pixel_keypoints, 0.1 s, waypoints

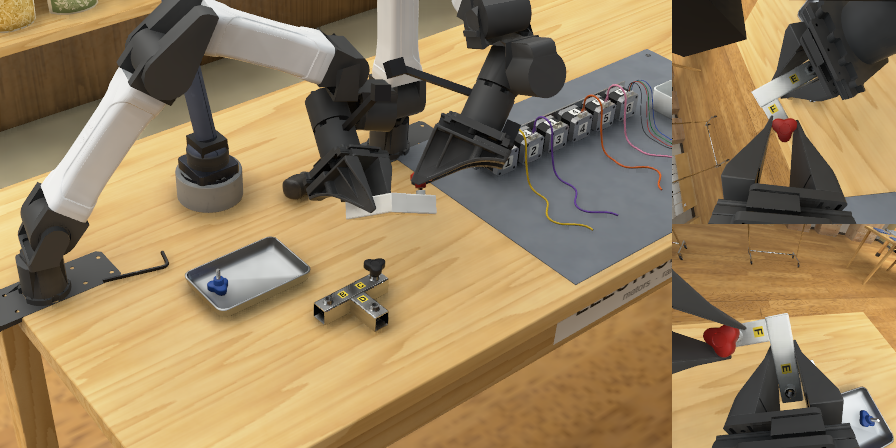R 56 -26 1441, 25 88 -41, -82 -3 -58, 25. L 107 -61 1448, -42 91 -2, 8 6 99, 28. Camera 986, 2 -80 -60

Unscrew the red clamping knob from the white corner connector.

R518352500553470498531467502 L613310520574431496590425503
